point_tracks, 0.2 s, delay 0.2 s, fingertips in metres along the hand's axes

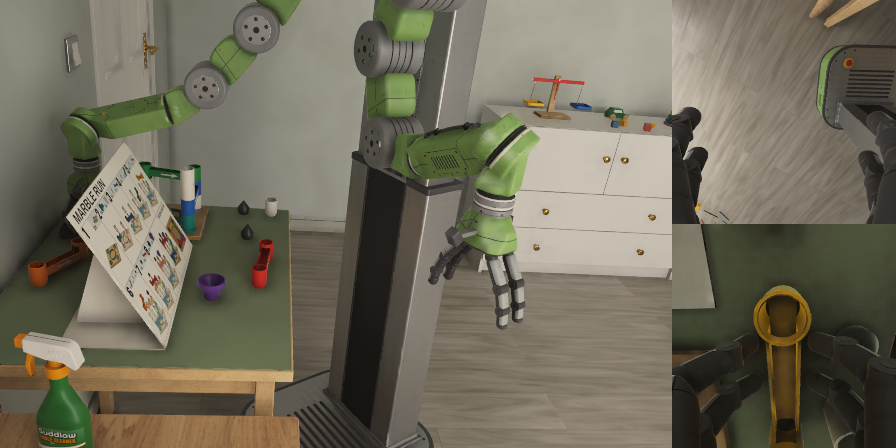R -607 6 1466, -9 91 41, -99 -4 -14, 38, tips 19 -27 146, 18 27 146, -18 27 146, -18 -27 146. L 223 115 956, -9 91 41, -58 -38 72, 126, tips 18 74 147, 18 -74 147, -18 -74 147, -18 74 147. Base. Camera 688, 9 -91 -41
0: (87.0, 180.2, 1.417)
1: (103.2, 225.8, 1.470)
2: (78.7, 225.0, 1.463)
3 thumb: (0.019, -0.027, 0.146)
4 index: (0.018, 0.027, 0.146)
5 middle: (-0.018, 0.027, 0.146)
6 ring: (-0.018, -0.027, 0.146)
10: (487.2, 227.1, 0.907)
11: (440.9, 274.2, 1.008)
12: (508.4, 316.6, 0.903)
13 thumb: (0.018, 0.074, 0.147)
14 index: (0.018, -0.074, 0.147)
15 middle: (-0.018, -0.074, 0.147)
16 ring: (-0.018, 0.074, 0.147)
base: (0.000, 0.000, 0.000)

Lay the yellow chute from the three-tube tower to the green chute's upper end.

0: (86.7, 180.2, 1.417)
1: (102.3, 225.8, 1.470)
2: (78.9, 225.0, 1.462)
3 thumb: (0.019, -0.025, 0.146)
4 index: (0.018, 0.025, 0.146)
5 middle: (-0.018, 0.025, 0.146)
6 ring: (-0.018, -0.025, 0.146)
10: (487.2, 227.2, 0.907)
11: (440.8, 274.2, 1.008)
12: (508.4, 316.6, 0.903)
